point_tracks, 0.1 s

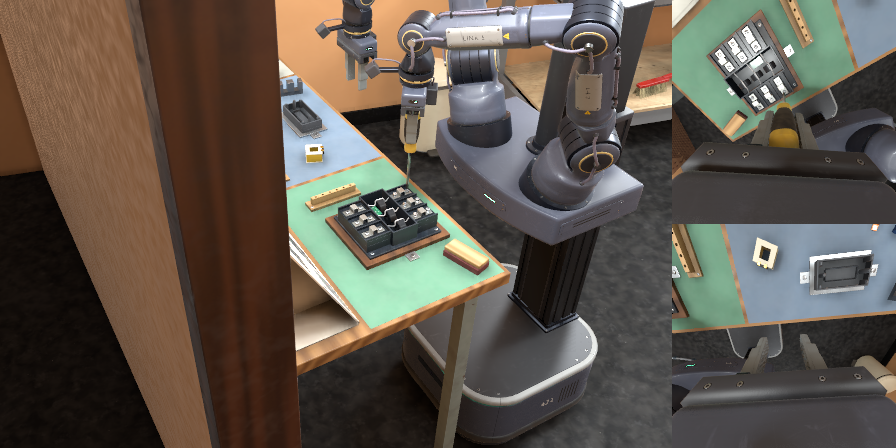R 49 -348 1796, 1 77 64, -48 -56 67, 45. L 157 -190 1548, 0 77 64, 14 -64 76, 29. Base. Camera 1915, 0 -77 -64
0: (355.9, 32.5, 1.719)
1: (362.2, 84.6, 1.773)
2: (348.6, 73.0, 1.818)
10: (414.4, 80.4, 1.471)
11: (411.3, 125.5, 1.566)
12: (409.9, 138.2, 1.529)
base: (0.000, 0.000, 0.000)

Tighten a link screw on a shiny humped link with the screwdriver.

0: (356.0, 32.5, 1.719)
1: (362.3, 84.6, 1.773)
2: (348.7, 73.0, 1.818)
10: (414.5, 80.0, 1.472)
11: (408.9, 128.8, 1.556)
12: (412.7, 133.9, 1.541)
